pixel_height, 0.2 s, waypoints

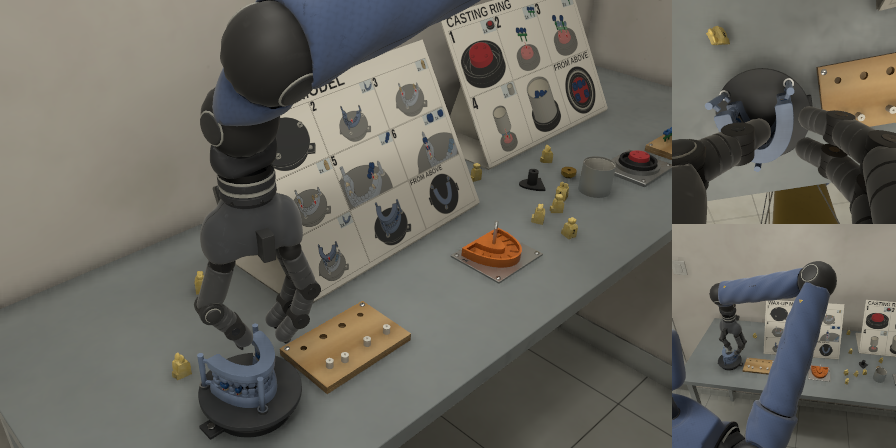R -95 550 648, 1 100 0, 89 -1 46, 23, tips 0 -23 177, 15 22 178, -15 22 178. Base. Camera 658, -1 54 84, 100 1 0

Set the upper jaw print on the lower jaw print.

R261303143500500500501t500500500i500500500m500499500 B500500500
